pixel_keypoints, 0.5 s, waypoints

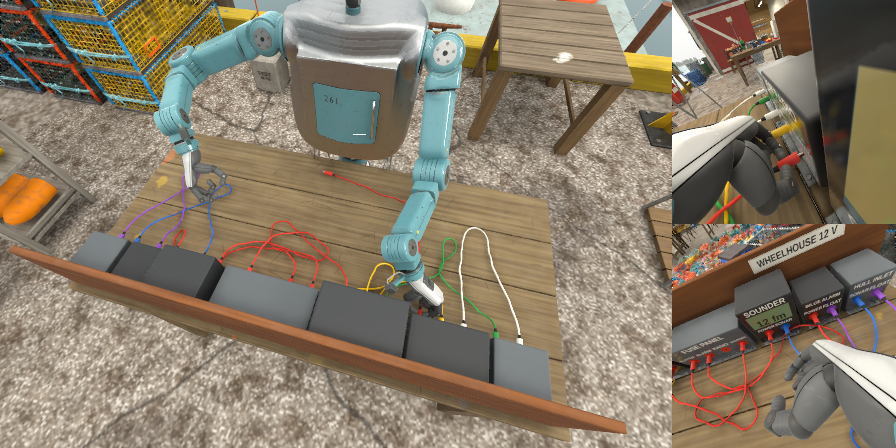R -330 -95 871, 81 46 36, -55 82 18, 15, tips 17 26 106, 17 68 107, 7 44 74. L 222 243 804, -13 78 62, -96 -25 12, 1, tips 18 -35 105, 18 -57 107, 7 -45 62. Base. Camera 1672, -3 -51 -86

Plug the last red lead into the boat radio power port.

R346418500t500500500i500501500m500500500 L596593497578634496583637498t502482490i504518488m500500501
